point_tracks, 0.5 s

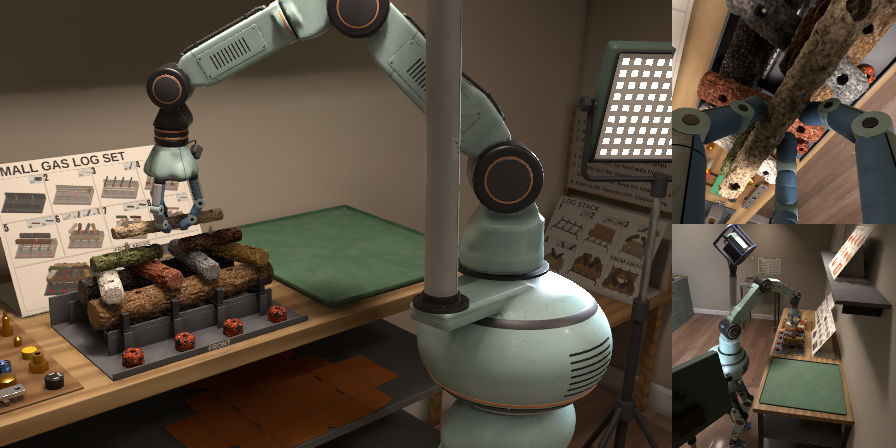R -301 -2 1462, -7 94 33, 65 29 -70, 27, tips 0 -25 146, 16 12 144, -16 12 145. Base. Camera 636, 3 -95 -30
0: (170.3, 158.3, 1.422)
1: (163.9, 218.1, 1.478)
2: (176.9, 225.7, 1.445)
3: (0.000, -0.025, 0.146)
4: (0.016, 0.012, 0.144)
5: (-0.016, 0.012, 0.145)
base: (0.000, 0.000, 0.000)

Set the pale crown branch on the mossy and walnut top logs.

0: (170.6, 170.9, 1.432)
1: (166.3, 231.2, 1.482)
2: (175.2, 236.5, 1.459)
3: (0.000, -0.015, 0.143)
4: (0.012, 0.007, 0.142)
5: (-0.012, 0.007, 0.142)
